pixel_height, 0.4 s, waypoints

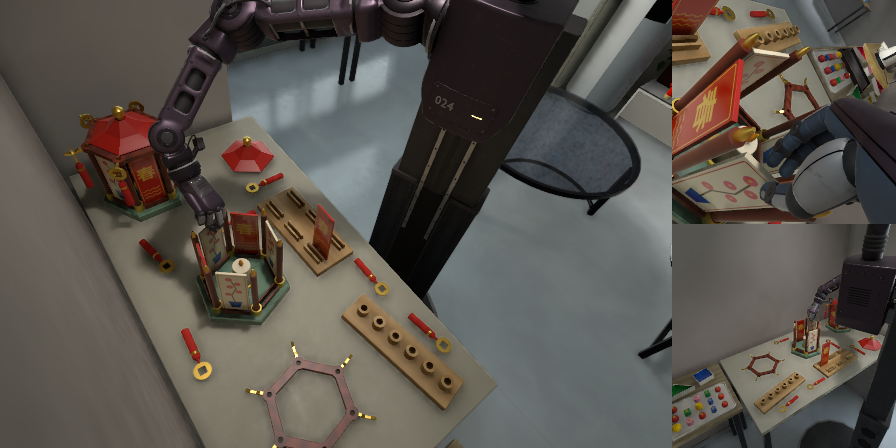R -191 709 530, -10 98 -14, 85 1 -53, 11, tips 13 27 104, 20 51 106, 5 51 106, -9 34 54, -18 33 48. Base. Camera 910, 10 78 61, 99 -12 0

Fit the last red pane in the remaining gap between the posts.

R208217218500500500499t500500500i500500500m500500500r500499501l500500501 B500500500
